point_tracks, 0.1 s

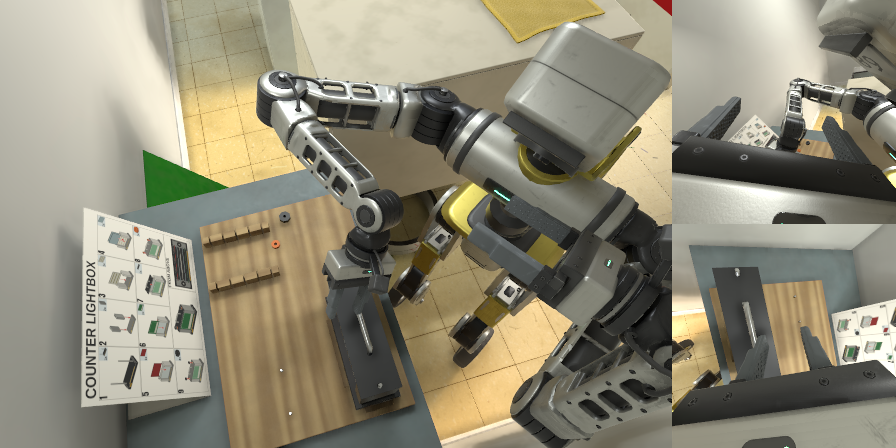R 16 152 743, -24 82 51, -88 4 -47, 44. L 187 -4 463, -72 -58 39, 62 -28 73, 110. Base. Camera 1845, -3 -46 -89
0: (361.8, 255.1, 0.681)
1: (359.0, 304.9, 0.758)
2: (328.0, 309.6, 0.728)
10: (604.3, 287.7, 0.417)
11: (518.0, 205.2, 0.511)
12: (479.6, 237.4, 0.416)
base: (0.000, 0.000, 0.000)

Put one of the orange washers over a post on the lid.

0: (334.0, 236.3, 0.700)
1: (338.2, 287.1, 0.775)
2: (306.3, 291.6, 0.749)
10: (603.9, 287.1, 0.417)
11: (517.7, 204.8, 0.511)
12: (479.2, 236.9, 0.416)
